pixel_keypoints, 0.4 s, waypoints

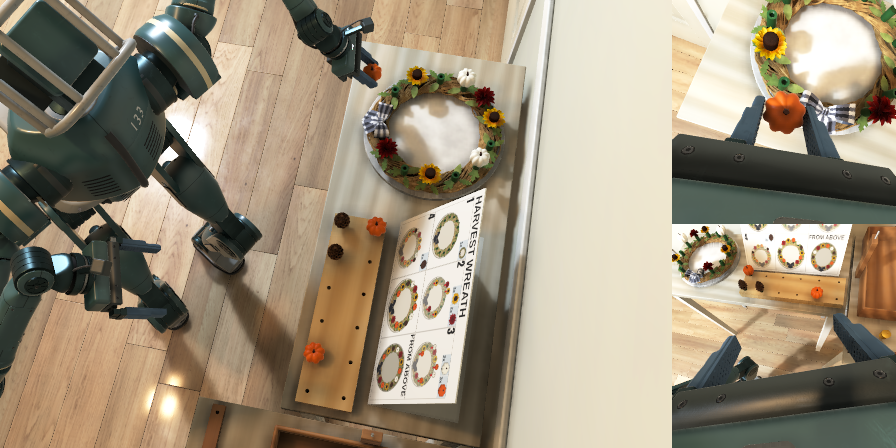R -318 99 1265, 77 12 63, 18 91 -39, 110. L 83 -350 1670, 62 32 72, -6 93 -36, 45. Base. Camera 2336, -2 -36 -93

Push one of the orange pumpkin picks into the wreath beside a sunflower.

R253575500 L520238501551292502551260500
